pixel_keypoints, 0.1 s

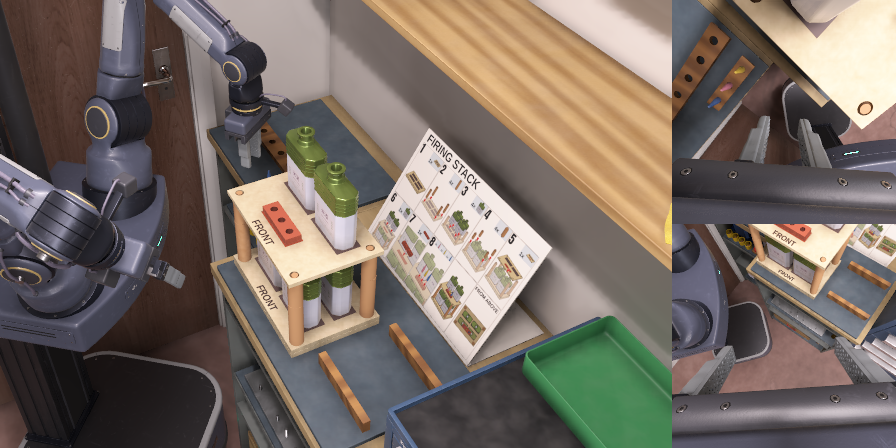R -286 65 1203, 20 28 94, 93 26 -27, 110. L -180 -143 1727, -1 75 66, -42 60 -68, 31. Base. Camera 1300, 1 -74 -67

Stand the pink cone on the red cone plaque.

R269533500269547500345583500 L417336531416413531423395529 B500500500
